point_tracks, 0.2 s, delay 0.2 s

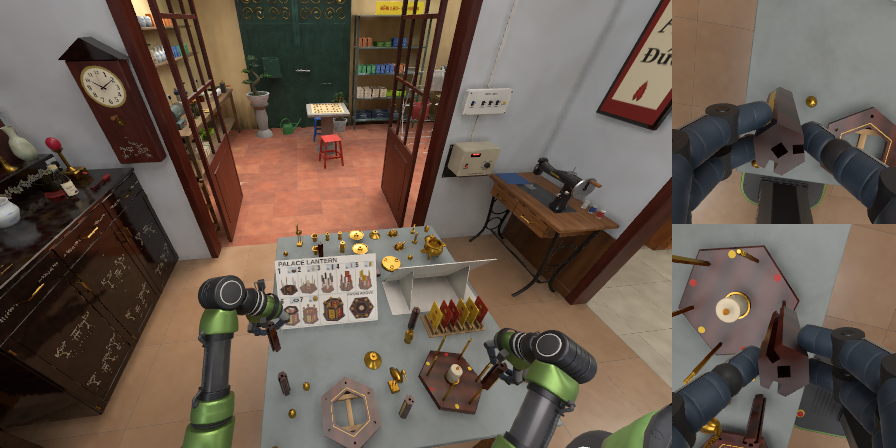R 449 390 712, 13 75 65, 42 55 -72, 20, tips 0 -20 145, 12 17 146, -12 18 147. L -184 291 740, -3 67 74, 98 -12 15, 17, tips 0 17 145, 12 -15 146, -12 -20 146. Base. Head -6 38. Camera 1841, 0 -79 -61
0: (513.2, 346.6, 0.635)
1: (493.2, 359.4, 0.727)
2: (506.0, 373.1, 0.698)
3: (0.000, -0.020, 0.145)
4: (0.012, 0.017, 0.146)
5: (-0.012, 0.018, 0.147)
10: (262.8, 307.4, 0.652)
11: (276.8, 324.5, 0.743)
12: (263.3, 326.9, 0.738)
13: (0.000, 0.017, 0.145)
14: (0.012, -0.015, 0.146)
15: (-0.012, -0.020, 0.146)
base: (0.000, 0.000, 0.000)
head: (-0.110, 0.660)

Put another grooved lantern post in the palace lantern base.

0: (511.9, 348.8, 0.641)
1: (494.2, 363.5, 0.728)
2: (501.9, 371.9, 0.710)
3: (0.000, -0.011, 0.143)
4: (0.012, 0.012, 0.145)
5: (-0.012, 0.009, 0.144)
10: (262.8, 307.3, 0.651)
11: (274.1, 324.9, 0.742)
12: (266.1, 326.3, 0.739)
13: (0.000, 0.009, 0.143)
14: (0.012, -0.014, 0.146)
15: (-0.012, -0.009, 0.142)
